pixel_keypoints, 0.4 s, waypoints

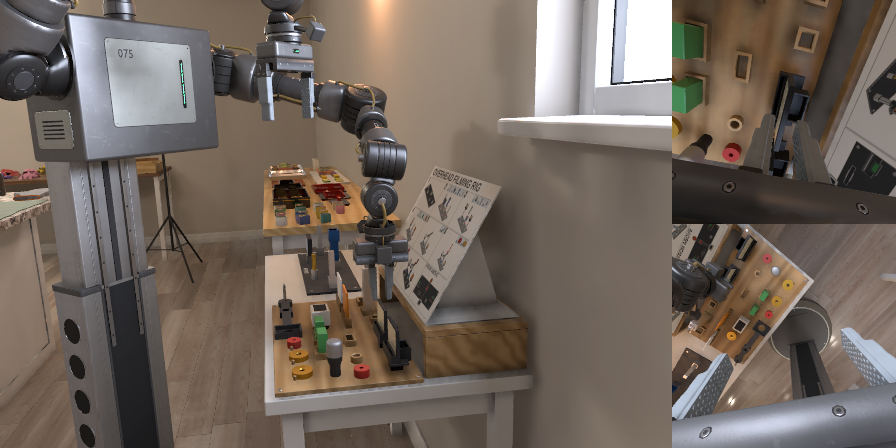R -86 -203 1028, 4 98 20, -54 19 -82, 110. L 97 149 1208, 4 98 20, 99 -7 11, 20. Base. Camera 512, -4 -98 -20

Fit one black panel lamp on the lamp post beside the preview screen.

R448231500 L544550506 B500500500
